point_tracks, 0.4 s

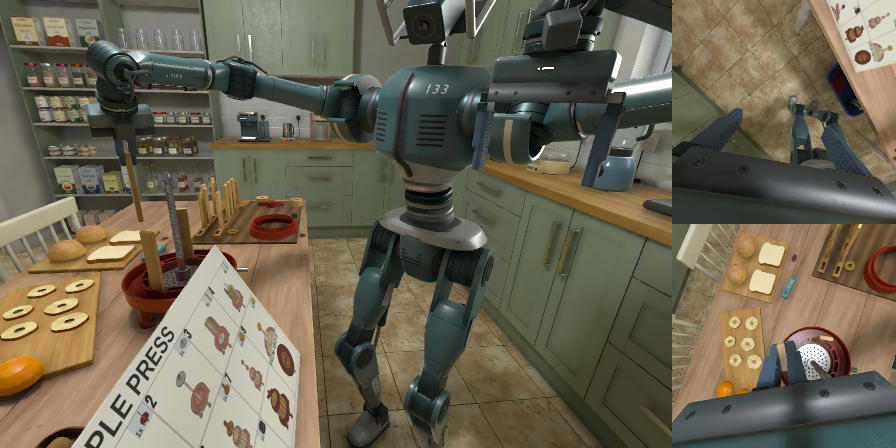R -465 -145 723, -29 69 66, 80 -20 56, 10. L 235 -69 393, -2 94 35, -72 -26 65, 110. Base. Camera 490, 2 -93 -35
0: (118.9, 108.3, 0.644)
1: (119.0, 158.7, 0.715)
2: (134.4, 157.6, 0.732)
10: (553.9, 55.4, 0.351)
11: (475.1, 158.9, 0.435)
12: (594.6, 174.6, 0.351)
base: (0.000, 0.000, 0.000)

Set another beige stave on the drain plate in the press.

0: (107.5, 120.4, 0.580)
1: (106.8, 174.6, 0.647)
2: (118.3, 173.3, 0.661)
10: (554.1, 55.4, 0.351)
11: (475.2, 158.9, 0.435)
12: (594.7, 174.7, 0.351)
